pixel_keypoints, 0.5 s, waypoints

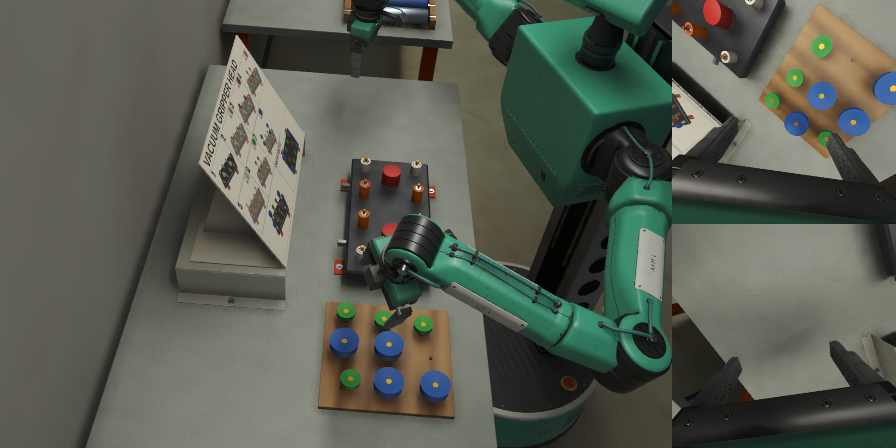R 69 -410 1758, -5 69 72, -36 67 -66, 110. L 76 118 1232, -20 42 89, 34 88 -34, 110. Base. Camera 1151, 5 -69 -72

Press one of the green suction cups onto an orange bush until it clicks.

R530190500535234502517276499 L520454536526567501505489533 B500500500
